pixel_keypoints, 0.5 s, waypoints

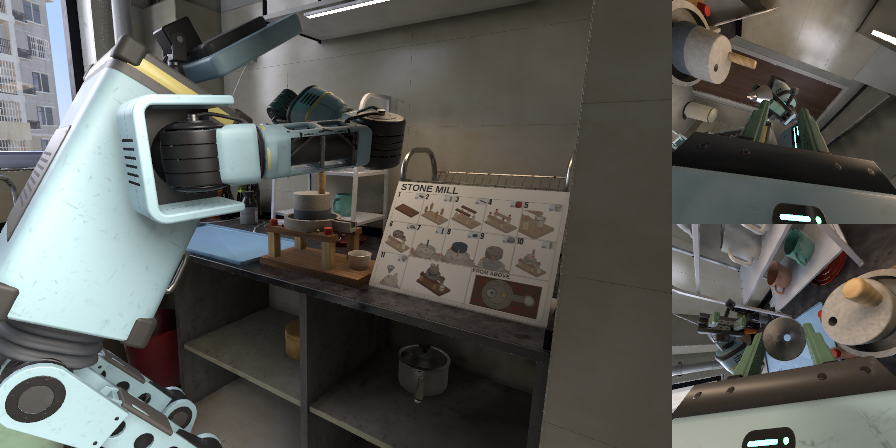R -121 -207 1162, 0 34 94, 53 79 -29, 53. L -173 -269 1292, 62 15 -77, 9 -99 -13, 40. Base. Camera 363, 1 -98 -19

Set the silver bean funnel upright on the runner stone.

R444360523449409502464417490 L428375500 B500500500
